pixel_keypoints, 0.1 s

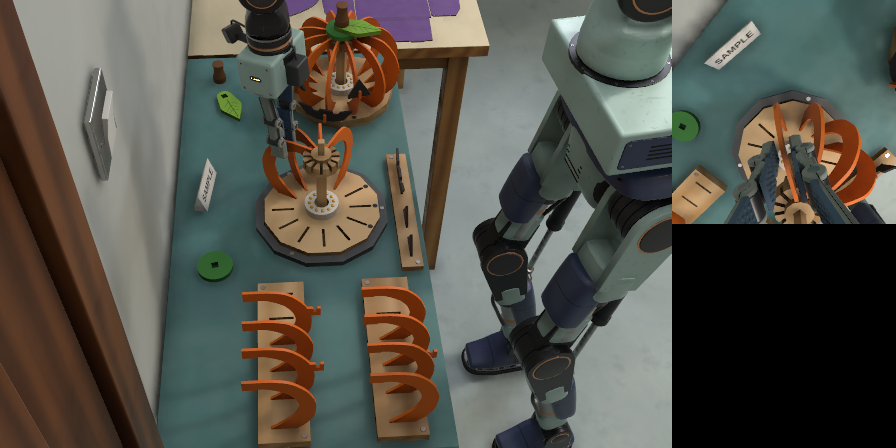R -83 -130 1301, 5 68 73, 45 -67 59, 16. Base. Camera 1848, 1 -65 -76

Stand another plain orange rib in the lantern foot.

R440260475442366477454346477 B500500500
